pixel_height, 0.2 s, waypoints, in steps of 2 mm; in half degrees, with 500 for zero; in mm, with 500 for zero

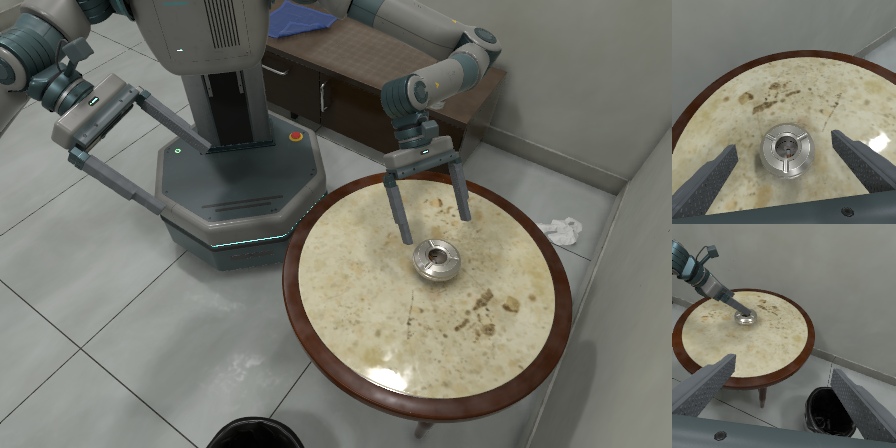R -241 510 504, 75 61 -25, -32 -1 -95, 128. L 203 712 562, 28 75 -59, -90 0 -43, 126. Camera 1319, 0 78 62, 100 0 0

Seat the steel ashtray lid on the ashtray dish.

R179173405 L429197325503500501500
